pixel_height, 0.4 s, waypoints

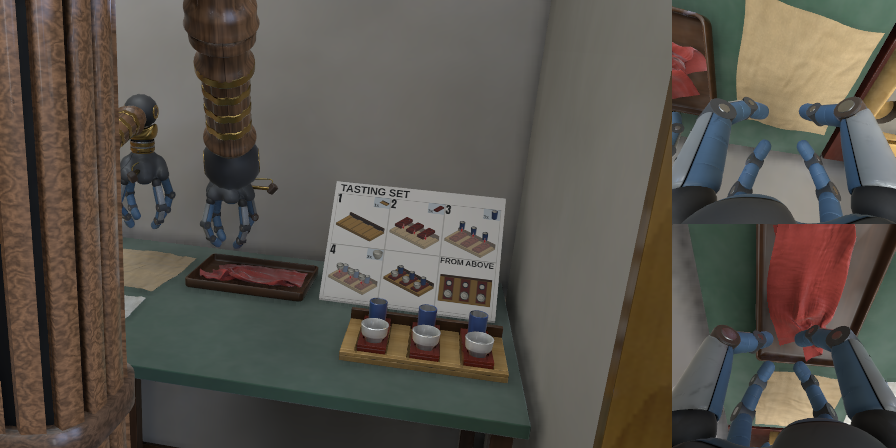R -246 526 1586, 0 100 0, -75 0 -66, 50, tips 0 -35 179, 35 0 178, 0 35 178, -34 0 179. L -469 488 1601, 0 100 7, -67 5 -74, 66, tips 0 43 179, 43 0 179, 0 -43 179, -43 0 179. Base. Camera 617, 2 28 96, 100 -6 0

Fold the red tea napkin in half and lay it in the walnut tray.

R230257038500472500501t500500500i500500500m500500500r500500500 L145217129500500500501t500500500i500500500m500500500r500500500 B500500500
